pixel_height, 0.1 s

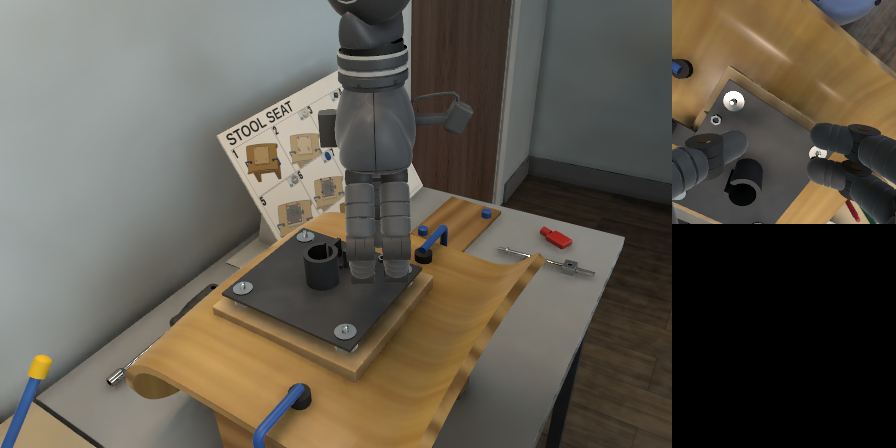R 21 344 469, 0 100 -8, -5 -8 -100, 49, tips 0 -42 168, 15 29 160, -15 30 160. Base. Camera 625, -4 54 84, 100 7 0

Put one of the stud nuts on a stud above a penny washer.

R379255279501504499488t500511490i500498500m500497500 B500500500
